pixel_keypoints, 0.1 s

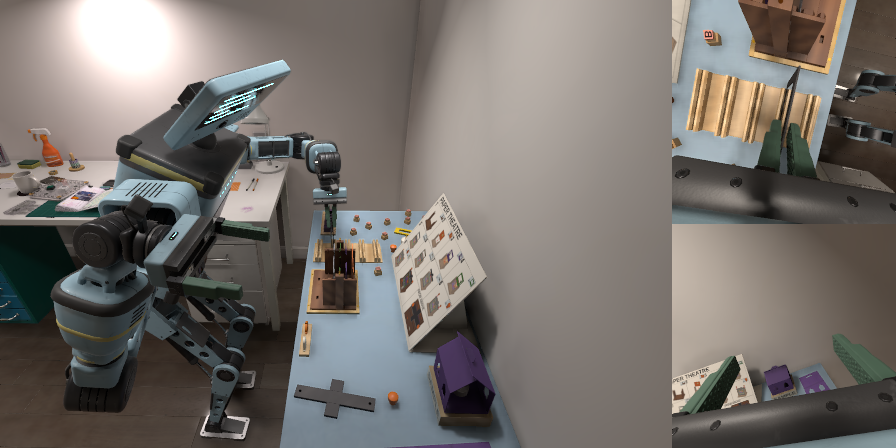R -125 52 511, 99 14 -8, -15 59 -79, 110. L -15 -1 1237, 5 97 25, -100 4 4, 9. Base. Camera 778, 0 -85 -53

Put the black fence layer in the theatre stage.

R333534500 L493447500493498500498498500 B500500500
